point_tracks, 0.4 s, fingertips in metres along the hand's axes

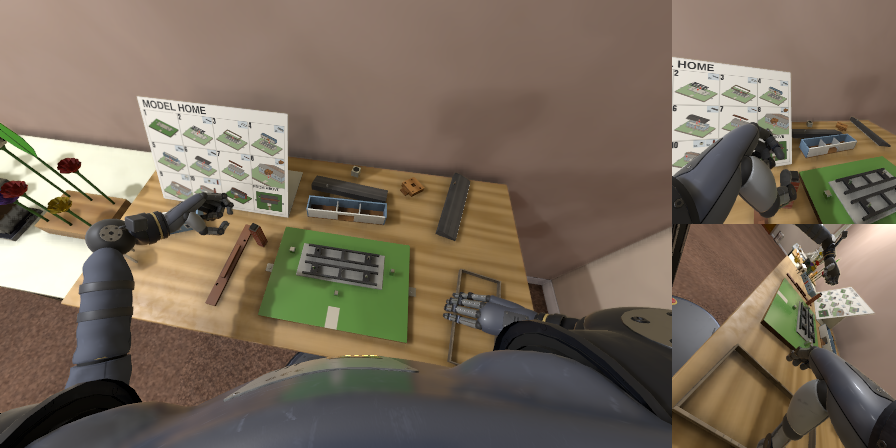R 325 232 597, -1 31 95, -95 -31 9, 96, tips 15 -18 120, 21 112 120, 4 113 122, -12 113 118, -28 110 98. L -253 -11 618, 75 32 57, -13 93 -35, 7, tips 17 -31 107, 18 -63 108, 6 -43 74, -10 -40 66, -21 -39 60. Base. Camera 1479, 0 -51 -86
0: (506.9, 325.6, 0.483)
1: (498.7, 330.6, 0.592)
2: (449.3, 313.4, 0.603)
3 thumb: (0.015, -0.018, 0.120)
4 index: (0.021, 0.112, 0.120)
5 middle: (0.004, 0.113, 0.122)
6 ring: (-0.012, 0.113, 0.118)
7 little: (-0.028, 0.110, 0.098)
10: (176.0, 200.2, 0.550)
11: (229.4, 223.8, 0.614)
12: (232.4, 213.6, 0.623)
13 thumb: (0.017, -0.031, 0.107)
14 index: (0.018, -0.063, 0.108)
15 middle: (0.006, -0.043, 0.074)
16 ring: (-0.010, -0.040, 0.066)
17 little: (-0.021, -0.039, 0.060)
base: (0.000, 0.000, 0.000)

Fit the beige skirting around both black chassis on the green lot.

0: (512.2, 327.5, 0.485)
1: (506.9, 333.7, 0.590)
2: (456.2, 315.4, 0.608)
5 middle: (0.004, 0.113, 0.123)
6 ring: (-0.012, 0.113, 0.119)
10: (176.1, 200.0, 0.550)
11: (229.5, 223.6, 0.614)
12: (232.5, 213.5, 0.623)
13 thumb: (0.017, -0.031, 0.106)
